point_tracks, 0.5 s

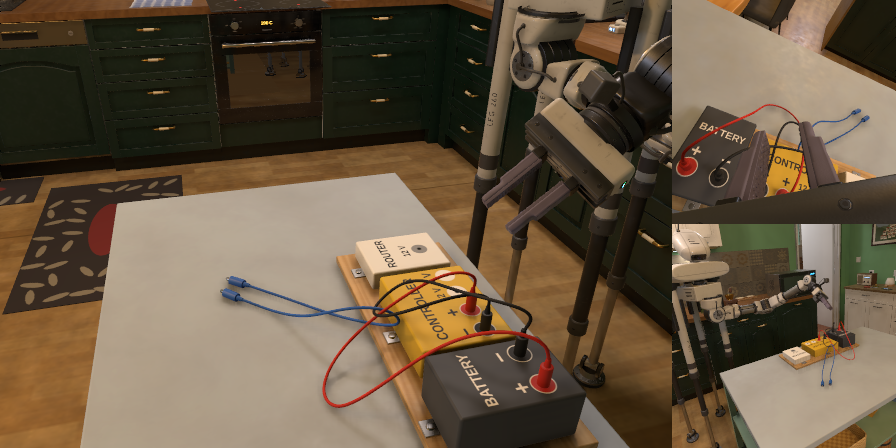R 185 -15 628, -77 63 12, -56 -75 36, 29. Base. Camera 544, 0 -87 -49
0: (593.9, 137.8, 0.614)
1: (519.1, 225.5, 0.619)
2: (489.5, 192.8, 0.637)
base: (0.000, 0.000, 0.000)

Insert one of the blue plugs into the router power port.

0: (504.7, 115.3, 0.649)
1: (445.2, 206.6, 0.666)
2: (416.4, 179.9, 0.668)
